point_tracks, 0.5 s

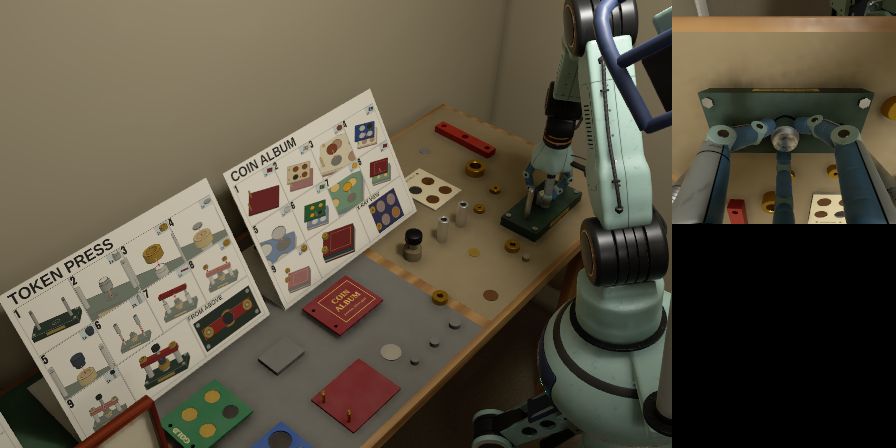R 470 -61 1752, 1 76 65, -95 20 -22, 26, tips 0 -20 146, 19 11 146, -19 11 146. Base. Camera 1132, 0 -76 -65
0: (553.2, 152.2, 1.674)
1: (553.0, 193.9, 1.757)
2: (534.7, 197.8, 1.747)
3: (0.000, -0.020, 0.146)
4: (0.019, 0.011, 0.146)
5: (-0.019, 0.011, 0.146)
base: (0.000, 0.000, 0.000)

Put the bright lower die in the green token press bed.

0: (552.6, 155.2, 1.678)
1: (549.6, 197.2, 1.760)
2: (536.9, 199.9, 1.753)
3: (0.000, -0.019, 0.146)
4: (0.018, 0.010, 0.146)
5: (-0.018, 0.011, 0.146)
